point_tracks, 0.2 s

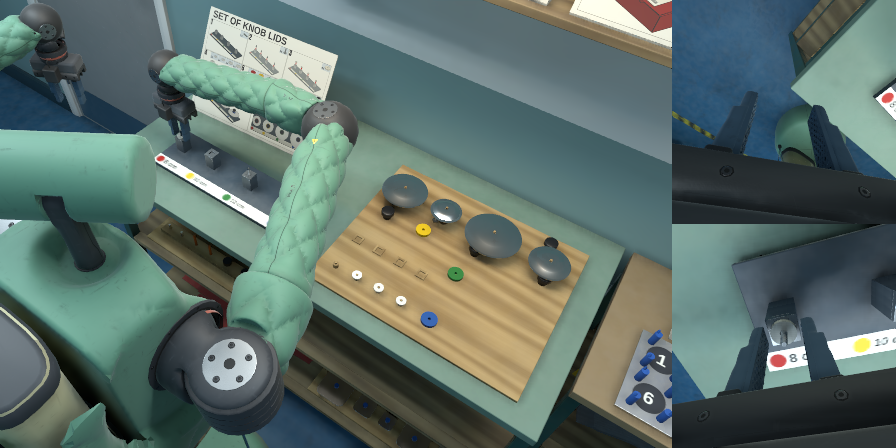R -423 -248 1544, -4 64 77, 82 46 -34, 32. L -679 -324 1450, -4 64 77, 99 11 -4, 48. Base. Camera 1124, 4 -64 -77
0: (171.9, 96.4, 1.452)
1: (173.0, 128.2, 1.553)
2: (186.8, 135.9, 1.535)
10: (53.6, 56.0, 1.358)
11: (82.7, 97.8, 1.449)
12: (56.7, 95.2, 1.452)
base: (0.000, 0.000, 0.000)

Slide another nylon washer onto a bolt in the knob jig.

0: (171.4, 94.4, 1.446)
1: (172.5, 126.4, 1.547)
2: (186.4, 134.2, 1.530)
10: (53.5, 56.0, 1.358)
11: (82.6, 97.8, 1.449)
12: (56.6, 95.2, 1.452)
